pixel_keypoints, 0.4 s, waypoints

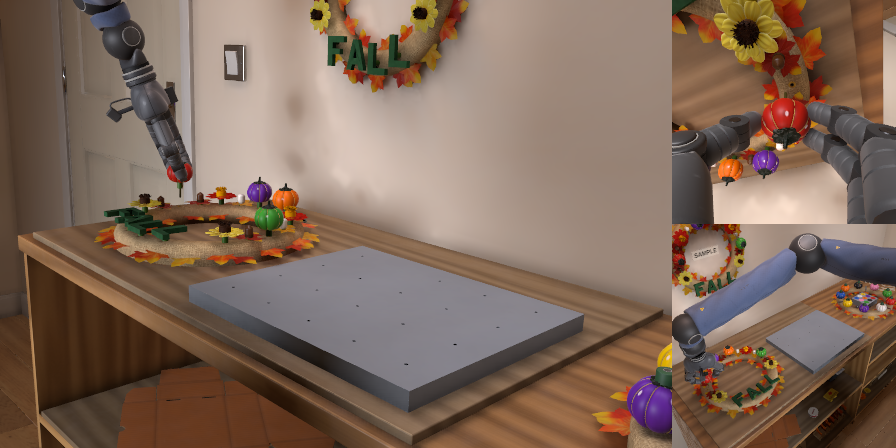R -313 -112 1443, 32 89 32, -25 -25 94, 42, tips 0 -33 176, 15 32 178, -15 31 178. Camera 372, 3 -97 -24

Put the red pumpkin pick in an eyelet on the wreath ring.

R315335501341422508341416497t500504499i500495499m500498499
